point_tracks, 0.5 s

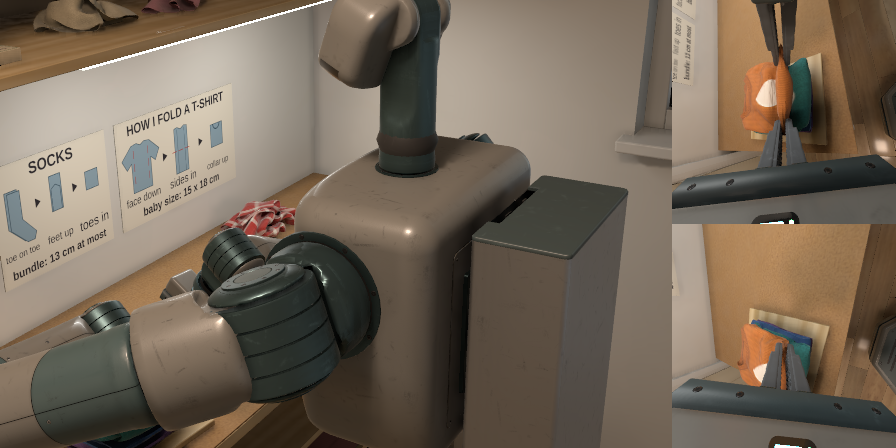R -263 230 1523, -45 70 56, 70 66 -26, 8. L -337 271 1422, -21 51 84, 77 61 -18, 7. Base. Camera 892, -1 -93 -37
0: (196.9, 319.6, 1.456)
1: (162.8, 362.1, 1.527)
2: (174.3, 374.5, 1.520)
10: (107.4, 376.2, 1.322)
11: (113.3, 412.8, 1.420)
12: (99.8, 400.9, 1.425)
base: (0.000, 0.000, 0.000)

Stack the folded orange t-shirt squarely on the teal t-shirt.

0: (196.3, 319.4, 1.457)
1: (159.3, 358.7, 1.529)
2: (177.0, 377.7, 1.518)
10: (107.6, 376.0, 1.322)
11: (117.1, 415.9, 1.419)
12: (96.2, 397.4, 1.426)
